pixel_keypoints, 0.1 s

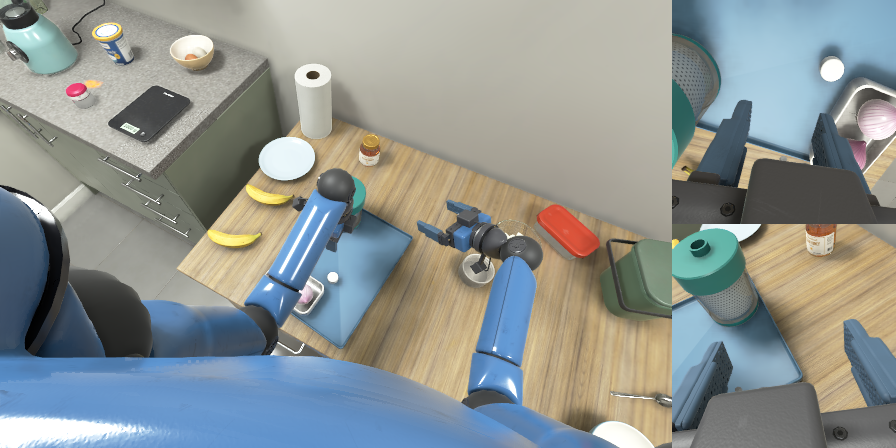R 257 -20 834, -52 -36 78, 80 -52 30, 94. L 0 35 857, 0 49 87, -40 80 -45, 52. Base. Camera 917, 0 -49 -87

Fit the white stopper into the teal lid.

R639514500 L498496509495547507501512508 B500500500
